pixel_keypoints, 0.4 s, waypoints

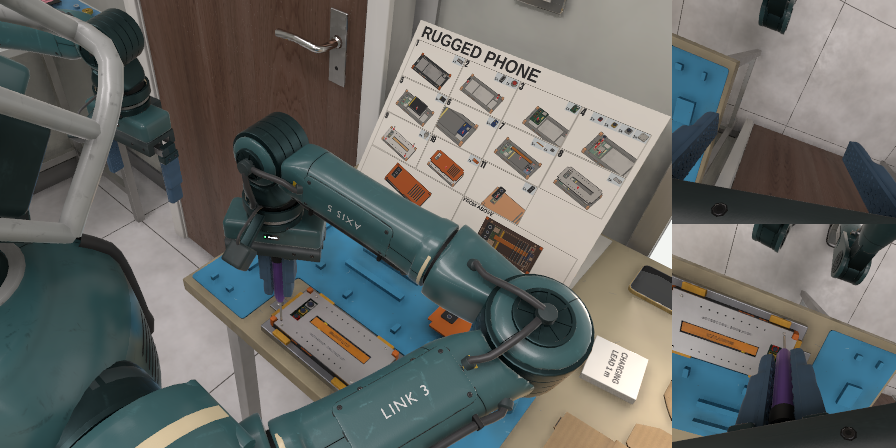R -72 77 714, -3 73 68, -99 -12 8, 14. L -278 -67 815, -4 73 68, -84 -39 37, 110. Base. Camera 1495, 3 -73 -68

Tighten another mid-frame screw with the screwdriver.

R440491508450595508436594505 L291322500 B500500500
